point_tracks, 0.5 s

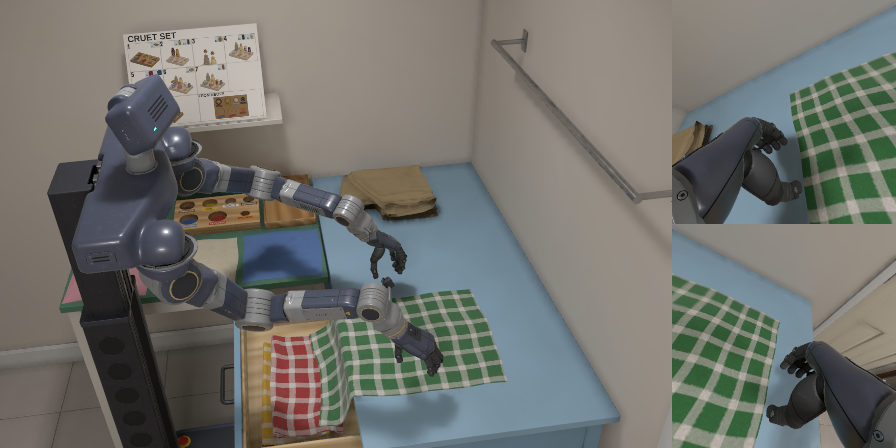R 192 330 1673, -2 74 67, 99 11 -9, 58, tips 15 10 124, 21 83 126, 4 84 125, -12 84 122, -28 86 109. L 146 136 1958, 1 89 45, -92 18 -35, 58, tips 15 -11 124, 21 -84 126, 4 -83 125, -12 -84 121, -28 -86 109. Base. Camera 2117, -4 -82 -57
0: (419.3, 327.5, 1.593)
1: (398.2, 357.2, 1.677)
2: (430.3, 361.2, 1.670)
3: (0.015, 0.010, 0.124)
4: (0.021, 0.083, 0.126)
5: (0.004, 0.084, 0.125)
6: (-0.012, 0.084, 0.122)
7: (-0.028, 0.086, 0.109)
10: (387.4, 233.2, 1.905)
11: (374.2, 273.6, 1.945)
12: (398.6, 267.9, 1.972)
13: (0.015, -0.011, 0.124)
14: (0.021, -0.084, 0.126)
15: (0.004, -0.083, 0.125)
16: (-0.012, -0.084, 0.121)
17: (-0.028, -0.086, 0.109)
base: (0.000, 0.000, 0.000)

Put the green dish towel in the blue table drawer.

0: (428.7, 325.9, 1.622)
1: (414.3, 363.9, 1.690)
2: (445.4, 358.4, 1.694)
6: (-0.012, 0.083, 0.121)
7: (-0.027, 0.086, 0.109)
10: (399.6, 243.5, 1.893)
11: (388.1, 279.6, 1.958)
12: (415.0, 275.3, 1.962)
13: (0.015, -0.010, 0.124)
14: (0.021, -0.084, 0.125)
17: (-0.027, -0.086, 0.109)
